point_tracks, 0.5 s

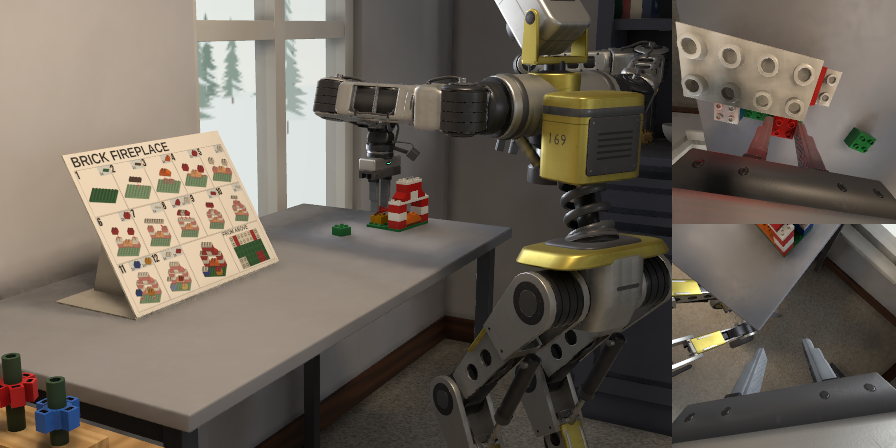R 423 -189 2183, -22 97 13, -37 -20 91, 50. L 107 -45 2149, 0 97 22, -62 18 -77, 31. Base. Camera 479, 0 -98 -22
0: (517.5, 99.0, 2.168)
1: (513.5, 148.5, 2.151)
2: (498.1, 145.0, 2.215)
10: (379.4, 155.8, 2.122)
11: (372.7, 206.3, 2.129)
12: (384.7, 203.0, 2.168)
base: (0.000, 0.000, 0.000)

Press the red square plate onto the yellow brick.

10: (379.3, 157.6, 2.123)
11: (373.8, 207.7, 2.134)
12: (383.4, 205.0, 2.165)
